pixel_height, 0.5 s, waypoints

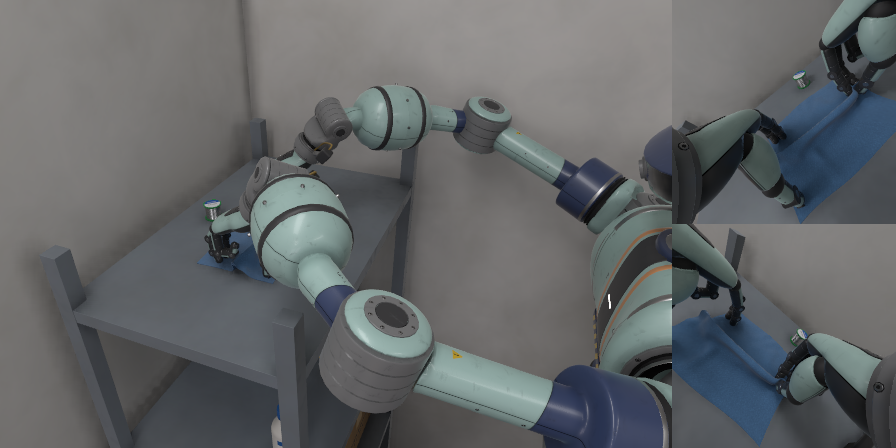R -110 505 866, 0 100 -2, -99 0 15, 0, tips 16 44 122, 23 56 125, 4 53 124, -10 43 56. L -158 516 716, 1 100 2, 87 0 -49, 83, tips 15 1 125, 24 -95 125, 6 -97 125, -10 -40 66. Camera 911, 0 52 85, 100 0 0

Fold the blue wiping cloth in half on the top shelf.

R279212407500499500500t502519490i498487495m500490494r500500500 L243258402500500500506t500503500i500497500m500497500r500500500
